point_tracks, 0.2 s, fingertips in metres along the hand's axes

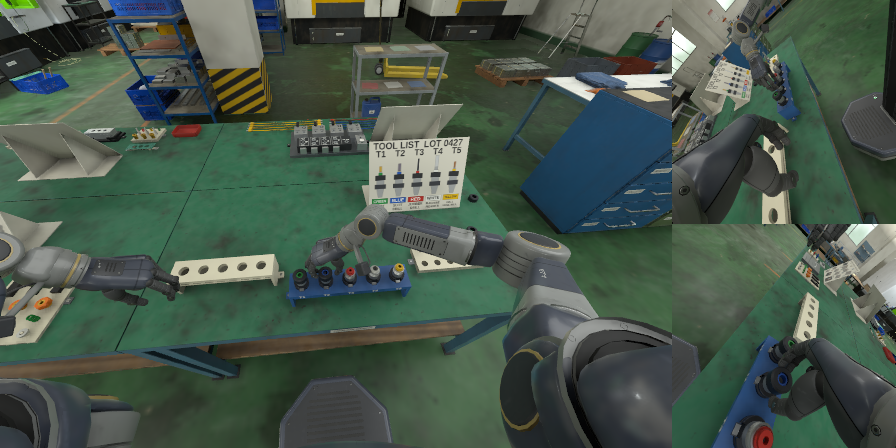R -28 142 660, 1 65 76, -100 3 -1, 46, tips 15 17 125, 23 77 126, 6 77 126, -10 41 65, -21 39 59. L -399 164 498, 0 64 77, -94 26 -22, 40, tips 15 -19 124, 24 -74 125, 7 -74 125, -10 -40 66, -21 -39 60. Base. Camera 740, 0 -64 -77
0: (323.3, 248.5, 0.569)
1: (336.6, 270.9, 0.660)
2: (314.3, 271.6, 0.660)
3 thumb: (0.015, 0.017, 0.125)
4 index: (0.023, 0.077, 0.126)
5 middle: (0.006, 0.077, 0.126)
6 ring: (-0.010, 0.041, 0.065)
7 little: (-0.021, 0.039, 0.059)
10: (115.0, 270.6, 0.406)
11: (140.2, 301.0, 0.492)
12: (170.3, 292.1, 0.505)
13 thumb: (0.015, -0.019, 0.124)
14 index: (0.024, -0.074, 0.125)
15 middle: (0.007, -0.074, 0.125)
16 ring: (-0.010, -0.040, 0.066)
17 little: (-0.021, -0.039, 0.060)
base: (0.000, 0.000, 0.000)

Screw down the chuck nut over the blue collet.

0: (323.2, 248.4, 0.568)
1: (335.1, 267.0, 0.668)
2: (314.7, 275.4, 0.651)
4 index: (0.024, 0.077, 0.126)
6 ring: (-0.010, 0.040, 0.065)
10: (115.1, 270.4, 0.407)
11: (140.3, 300.9, 0.492)
12: (170.5, 292.0, 0.505)
16 ring: (-0.010, -0.041, 0.066)
17 little: (-0.021, -0.039, 0.059)
